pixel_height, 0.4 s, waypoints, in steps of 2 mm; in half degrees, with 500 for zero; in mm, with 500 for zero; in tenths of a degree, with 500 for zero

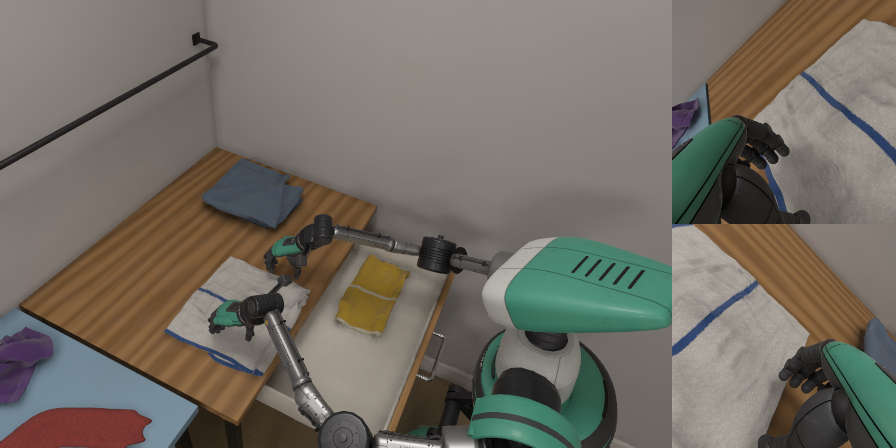R -57 1048 925, 2 100 1, -95 1 32, 59, tips 15 10 125, 21 84 125, 4 84 125, -12 85 122, -27 87 109. L -161 1046 717, 0 100 0, 86 0 -51, 60, tips 15 -10 124, 21 -84 126, 4 -84 125, -13 -85 122, -28 -87 109. Base. Camera 1952, 6 67 74, 100 -9 0

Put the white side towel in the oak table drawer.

R274272448500501500501t500500500i500500500m500500500r500500500 L225330449500500499501t500500500i500500500m500500500r500500500l500500500 B500500500
